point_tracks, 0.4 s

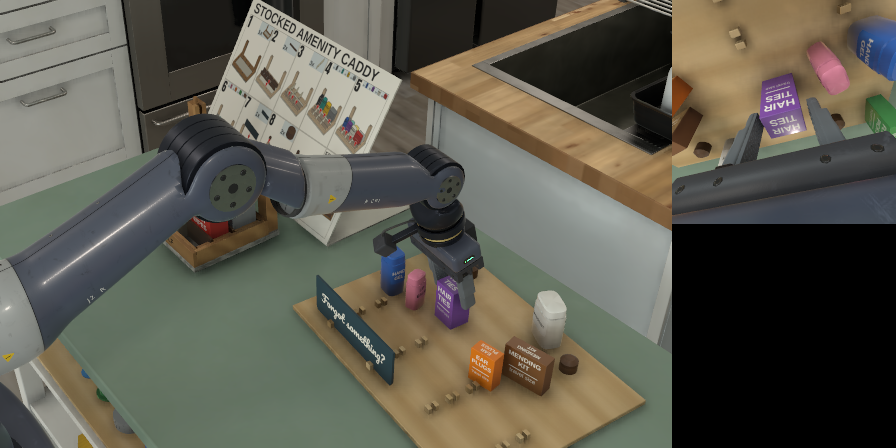R 174 94 1399, 22 70 68, -53 -50 68, 53. Base. Camera 963, 0 -81 -59
0: (441.3, 230.6, 1.318)
1: (468.6, 300.9, 1.374)
2: (437.9, 274.0, 1.424)
base: (0.000, 0.000, 0.000)

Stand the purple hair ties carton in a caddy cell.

0: (441.3, 230.5, 1.318)
1: (468.0, 300.4, 1.375)
2: (438.9, 274.4, 1.423)
